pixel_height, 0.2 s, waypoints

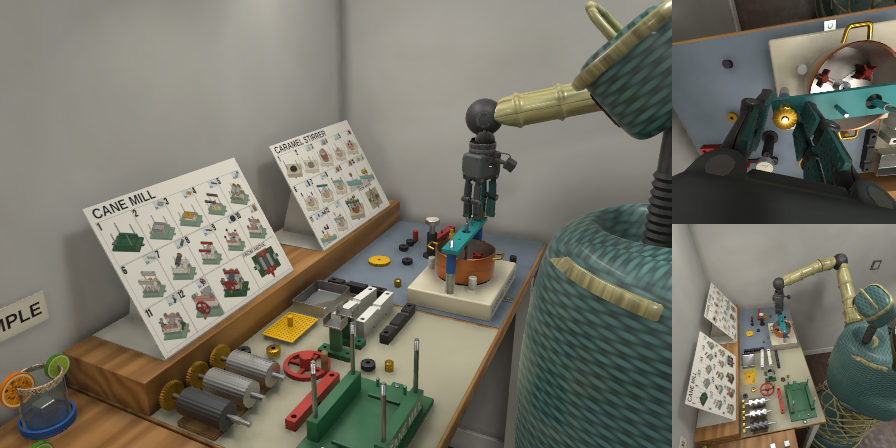R 345 458 1336, 1 100 -1, -80 0 -60, 37. Base. Camera 632, -1 34 94, 100 3 0

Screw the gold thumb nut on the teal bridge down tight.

R478209174499447501500 B500500500
